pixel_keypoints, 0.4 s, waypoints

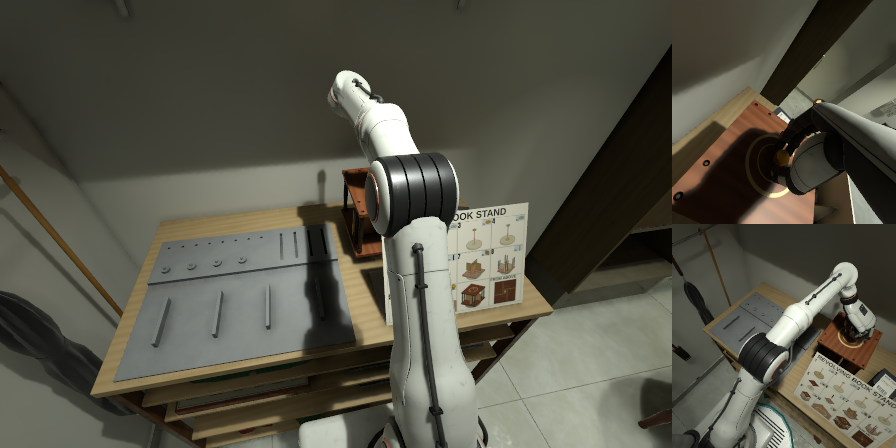R 158 -145 878, 0 75 66, 98 -13 14, 27, tips 21 43 176, 34 92 178, 9 91 178, -14 60 80, -31 60 72. Base. Camera 1568, 0 -74 -67

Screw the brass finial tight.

R556374496544434483555423512t500499500i500500500m500501500r500498504l500500504 B500500500
